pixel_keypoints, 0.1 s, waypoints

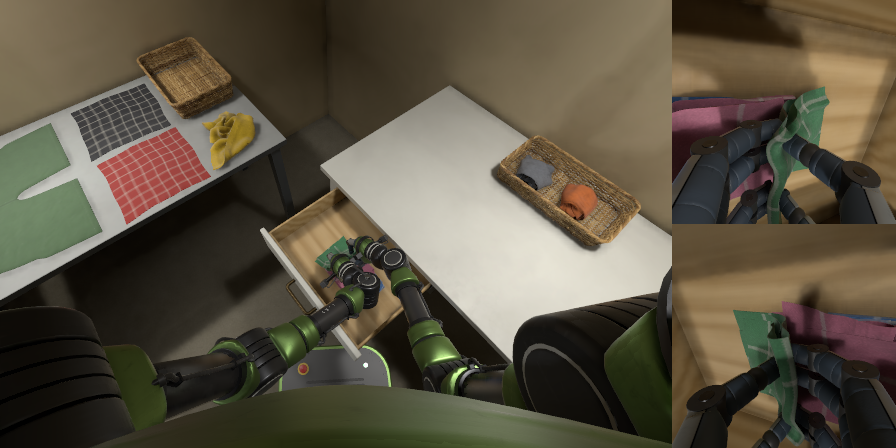R 59 103 1030, -30 21 93, 57 82 0, 0, tips 0 -7 142, 12 9 144, -12 10 145. L -1 145 1009, -18 12 98, -57 -82 0, 0, tips 0 7 142, 12 -9 145, -12 -9 145. Base. Head -3 62. Camera 1674, 0 -47 -88

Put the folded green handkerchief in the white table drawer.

R531539503515541503519548503t500508496i500493498m500491496 L507566503498560502501567503t500493497i500508497m500508497 B500500501
